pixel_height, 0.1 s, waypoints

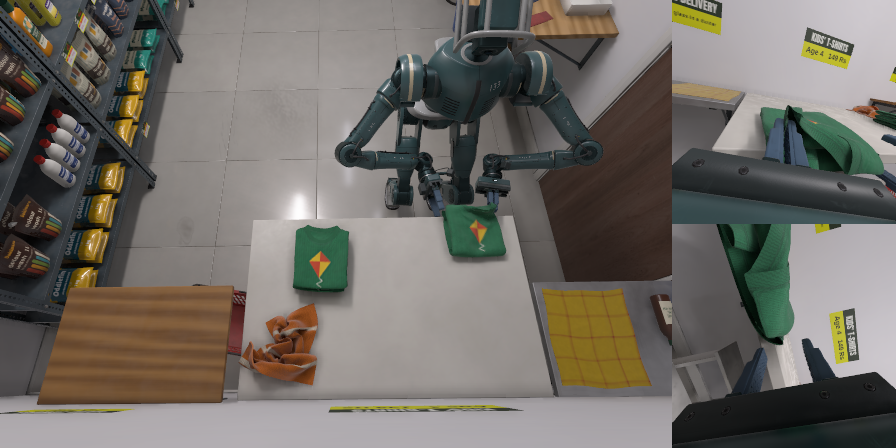R 349 1172 560, 18 0 -98, 0 -100 0, 50. L 531 1145 553, -19 -14 -97, -98 3 19, 4. Base. Camera 1182, -2 92 40, 100 2 0

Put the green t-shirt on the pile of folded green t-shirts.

R441210010500500500500 L492207038501499499499 B500500500
